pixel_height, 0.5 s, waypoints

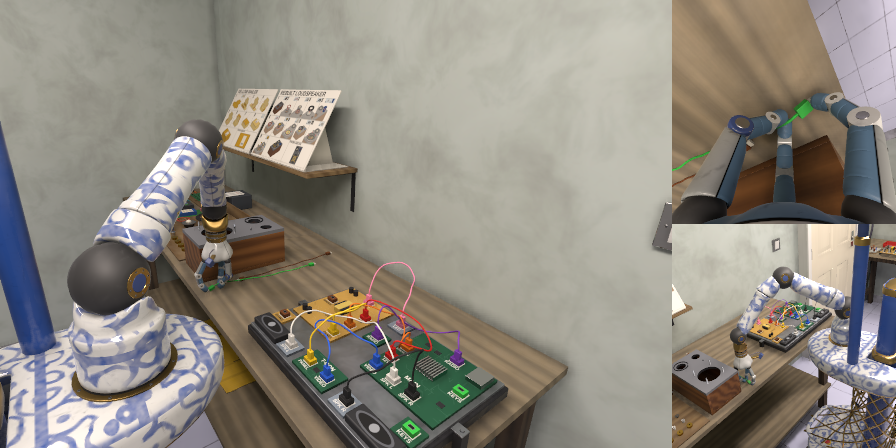R -349 573 1056, -2 100 0, -89 -1 45, 21, tips 0 -4 145, 37 21 147, -7 5 147. Base. Camera 588, 1 33 95, 100 -2 0

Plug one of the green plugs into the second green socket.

R218283016498500503499t500496502i497498499m502497498 B500500500
